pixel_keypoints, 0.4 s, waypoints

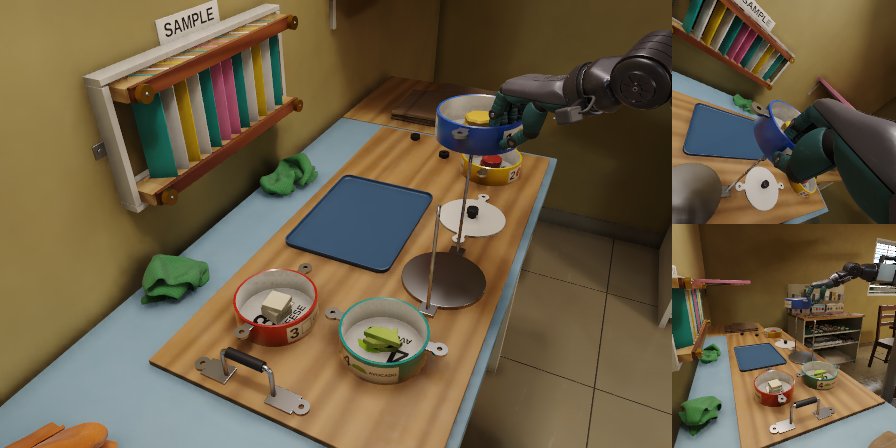R 248 -127 779, -17 60 78, -52 -73 45, 2, tips 15 41 121, 20 61 122, 4 54 122, -12 55 119, -27 66 108. Base. Camera 640, -2 -81 -58

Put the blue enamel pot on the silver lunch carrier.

R691317426656423436647410435t499515493i500493499m501496498r500499500l500498500 B500500500
